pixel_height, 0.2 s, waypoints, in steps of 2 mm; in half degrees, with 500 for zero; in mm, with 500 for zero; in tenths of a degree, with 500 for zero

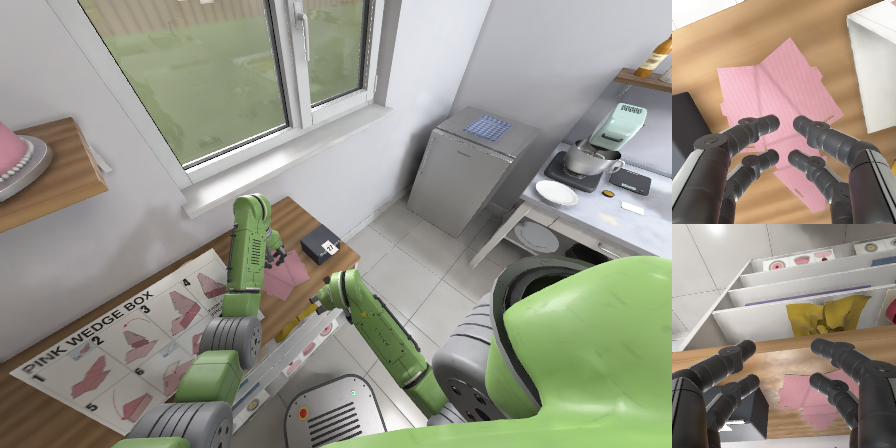R -27 716 287, -22 93 30, -81 0 -59, 49, tips 18 -33 147, 18 32 147, -18 32 147, -18 -32 147. L -220 679 402, 0 100 -1, -92 -1 -40, 11, tips 18 15 146, 18 -12 147, -18 -12 147, -18 12 147. Base. Camera 1654, 0 77 64, 100 0 0

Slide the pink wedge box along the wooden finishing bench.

R319312463503497503501t500500500i500501500m500501500r500500500 L271256484501455500495t500497501i500502500m500501500r500498500 B500500499
